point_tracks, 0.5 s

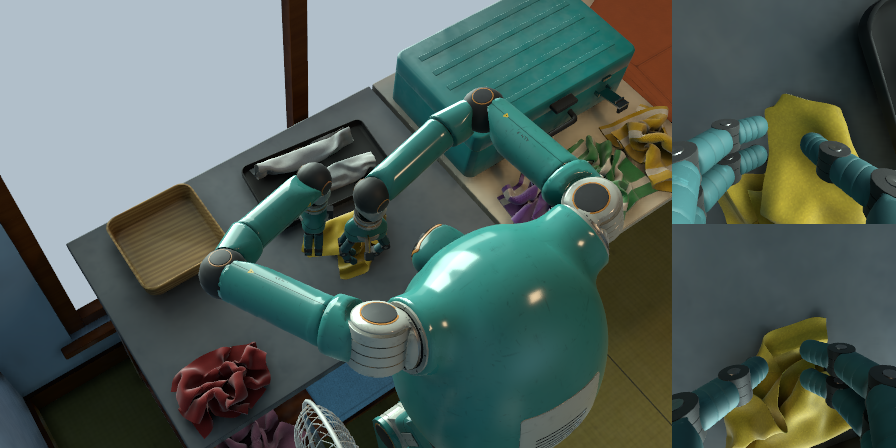R 58 67 1843, -5 53 85, -99 7 -10, 22, tips 0 -20 146, 12 19 147, -12 19 147. L -51 39 1902, -3 55 83, -1 -83 55, 23, tips 0 20 146, 12 -20 147, -12 -20 147. Base. Camera 2466, 2 -52 -85
0: (365.5, 224.9, 1.742)
1: (370.4, 252.7, 1.845)
2: (351.7, 254.1, 1.841)
3: (0.000, -0.020, 0.146)
4: (0.012, 0.019, 0.147)
5: (-0.012, 0.019, 0.147)
10: (312.8, 210.3, 1.802)
11: (312.5, 232.0, 1.914)
12: (312.4, 247.9, 1.890)
13: (0.000, 0.020, 0.146)
14: (0.012, -0.020, 0.147)
15: (-0.012, -0.020, 0.147)
base: (0.000, 0.000, 0.000)

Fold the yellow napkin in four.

0: (365.9, 224.9, 1.741)
1: (370.8, 252.7, 1.845)
2: (352.0, 254.0, 1.841)
10: (313.7, 216.5, 1.823)
11: (312.7, 237.8, 1.935)
12: (314.4, 253.4, 1.911)
14: (0.012, -0.019, 0.147)
15: (-0.012, -0.019, 0.147)
